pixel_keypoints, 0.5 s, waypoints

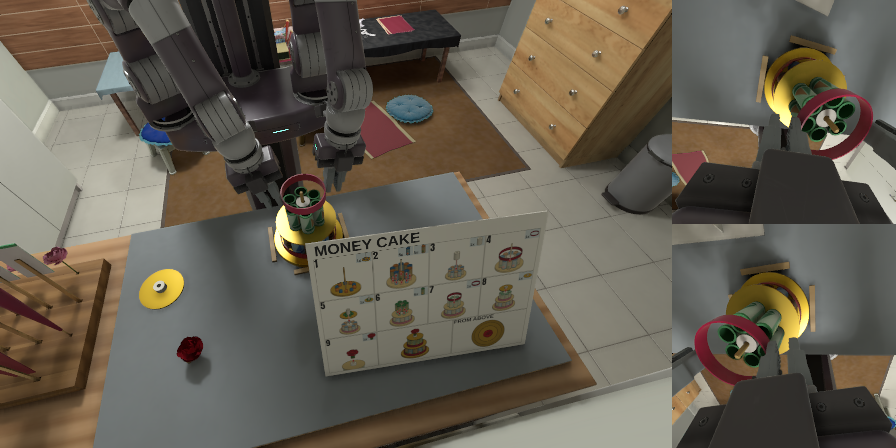R -138 -53 708, 22 53 82, -94 35 2, 14. L -8 -89 725, -14 62 77, -95 13 -28, 13. Base. Camera 725, -3 -59 -81

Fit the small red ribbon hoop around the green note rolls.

R411410508443461507426470507 L503379508486444505502442507 B500500500
